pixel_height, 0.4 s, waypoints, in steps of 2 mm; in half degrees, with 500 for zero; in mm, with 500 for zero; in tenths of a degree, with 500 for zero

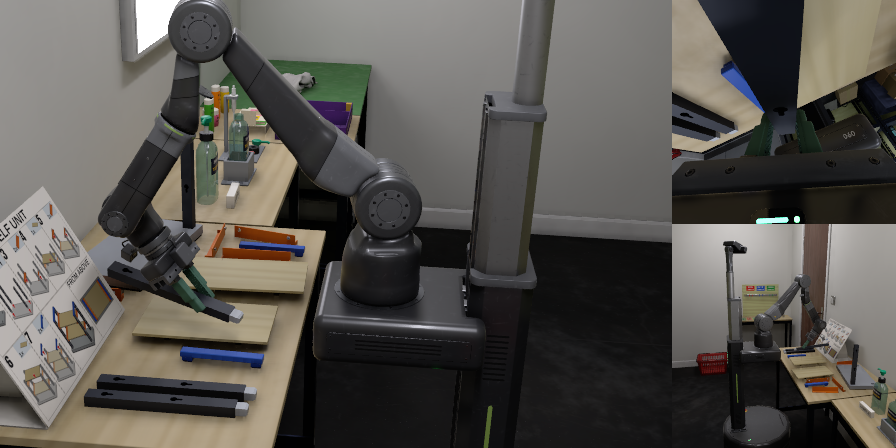R -224 782 1538, 60 80 -4, 37 -23 90, 26. Base. Camera 1669, 1 37 93, 100 -3 0

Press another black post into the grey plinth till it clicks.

R177264448532527518475 B500500500
